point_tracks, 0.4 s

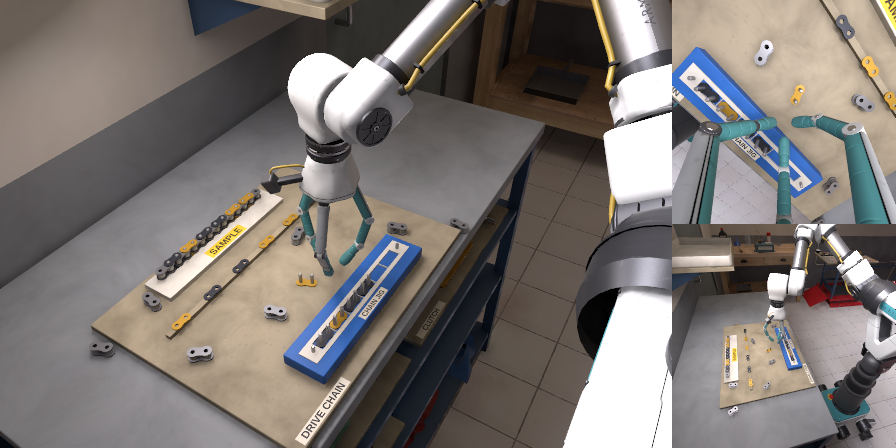R -6 58 888, 2 76 65, 23 -64 73, 24, tips 0 -18 199, 16 9 199, -16 9 200. Base. Camera 694, -3 -76 -65
0: (329.2, 199.9, 0.809)
1: (327.5, 270.1, 0.872)
2: (334.2, 250.8, 0.904)
3: (0.000, -0.018, 0.199)
4: (0.016, 0.009, 0.199)
5: (-0.016, 0.009, 0.200)
base: (0.000, 0.000, 0.000)

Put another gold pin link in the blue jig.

0: (308.1, 202.4, 0.824)
1: (304.4, 270.1, 0.888)
2: (320.2, 253.4, 0.916)
4: (0.016, 0.010, 0.199)
5: (-0.016, 0.010, 0.200)
